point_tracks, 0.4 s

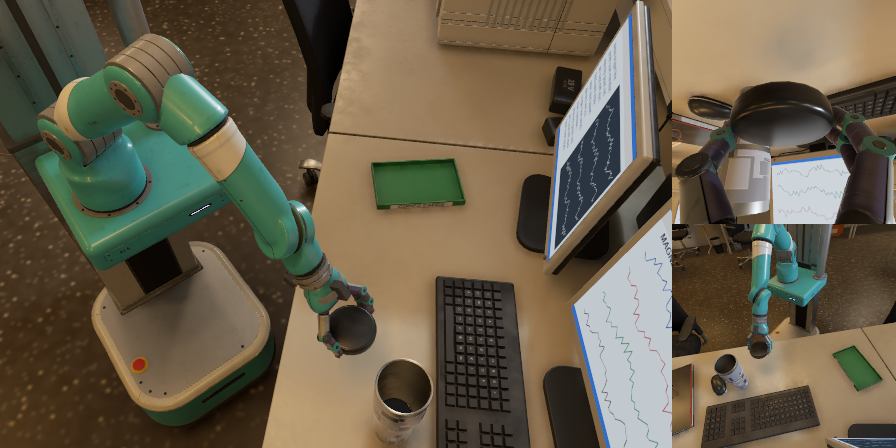R 26 171 880, 44 72 54, 52 -69 50, 76, tips 0 -47 123, 10 44 123, -10 43 123. Camera 948, 0 -59 -81
0: (317.3, 278.2, 0.816)
1: (335.5, 349.8, 0.856)
2: (364.6, 303.9, 0.905)
3: (0.000, -0.047, 0.123)
4: (0.010, 0.044, 0.123)
5: (-0.010, 0.043, 0.123)

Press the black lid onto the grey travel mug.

0: (319.5, 248.4, 0.732)
1: (341.9, 325.4, 0.776)
2: (369.2, 283.8, 0.817)
3: (0.000, -0.019, 0.121)
4: (0.010, 0.021, 0.121)
5: (-0.010, 0.021, 0.122)
